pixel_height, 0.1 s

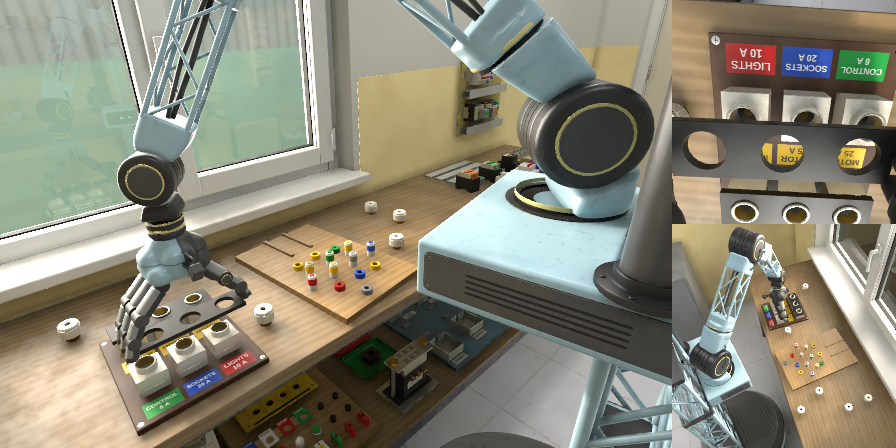R -293 454 605, 0 100 0, -77 0 -64, 152, tips 0 -112 163, 30 108 167, 0 108 166, -30 107 167. Camera 544, -2 41 91, 100 5 0

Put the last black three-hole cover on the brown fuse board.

R182327090500500500500t500512507i500493504m500493504r500494503
